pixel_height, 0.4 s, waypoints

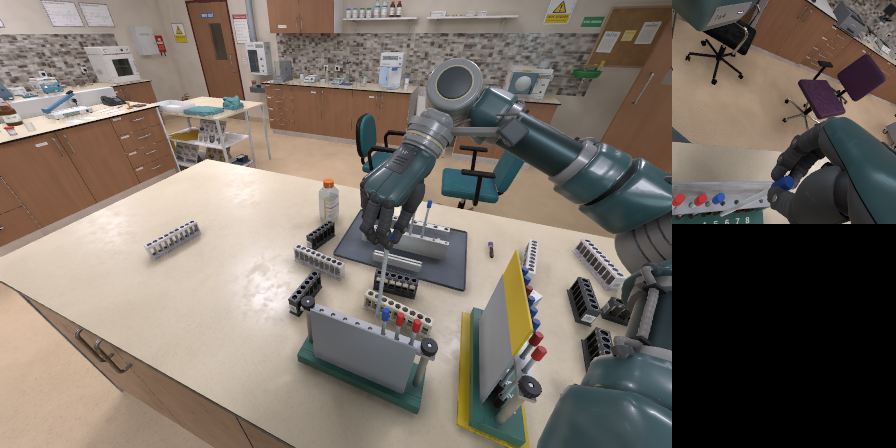R 87 266 332, -1 100 -4, -80 -3 -60, 4, tips 16 40 123, 22 59 123, 4 59 122, -10 40 66, -21 39 59. Base. Head -29 35. Camera 654, 0 58 81, 100 0 0

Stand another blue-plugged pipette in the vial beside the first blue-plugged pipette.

R383247381499484500496t500511496i499495498m500496498r500500500l500500500 B500500500 E501499
